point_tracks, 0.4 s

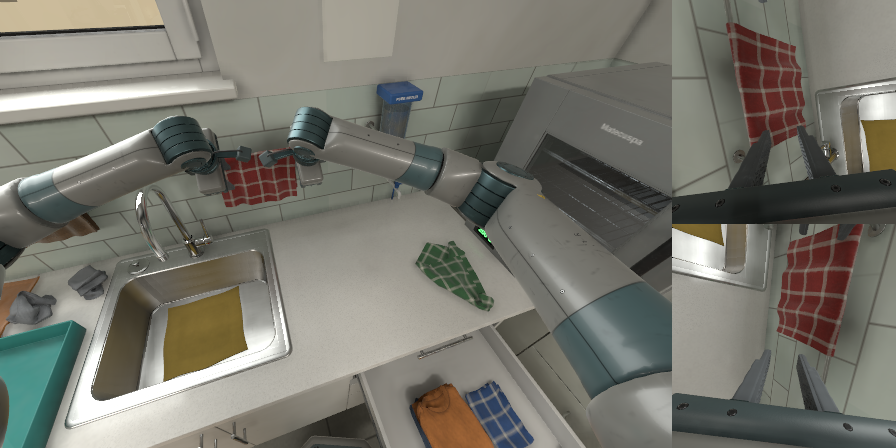R -92 -139 714, -18 8 98, -22 -98 4, 42. L -289 -123 689, -14 4 99, 21 98 -1, 43. Base. Head 3 45. Camera 1668, 0 -70 -71
0: (304.5, 158.1, 0.596)
1: (303.9, 183.4, 0.713)
2: (299.1, 161.5, 0.715)
10: (210.7, 164.5, 0.571)
11: (228.4, 187.9, 0.689)
12: (223.5, 164.8, 0.690)
base: (0.000, 0.000, 0.000)
head: (0.054, 0.784)

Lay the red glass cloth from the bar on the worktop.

0: (281.7, 130.8, 0.615)
1: (284.0, 157.4, 0.733)
2: (279.5, 135.6, 0.732)
10: (206.8, 140.4, 0.582)
11: (221.8, 167.0, 0.700)
12: (216.8, 144.1, 0.699)
